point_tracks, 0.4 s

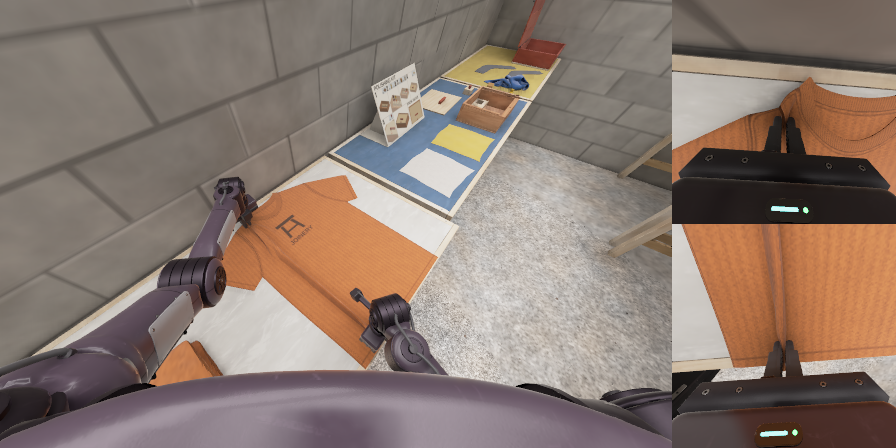R 110 311 632, -1 61 79, 65 -60 47, 4. L -348 -1 873, -11 53 84, 65 -60 46, 6. Base. Head 0 52. Camera 705, 0 -61 -79
0: (381.2, 322.5, 0.537)
1: (371.5, 337.0, 0.626)
2: (376.4, 329.9, 0.637)
10: (237.7, 204.4, 0.772)
11: (248.5, 220.8, 0.879)
12: (242.8, 224.8, 0.867)
base: (0.000, 0.000, 0.000)
head: (0.001, 0.909)

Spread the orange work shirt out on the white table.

0: (381.5, 322.1, 0.535)
1: (372.2, 336.2, 0.625)
2: (376.2, 330.3, 0.634)
10: (237.6, 204.4, 0.770)
11: (248.2, 221.0, 0.877)
12: (242.7, 225.0, 0.865)
head: (-0.002, 0.910)
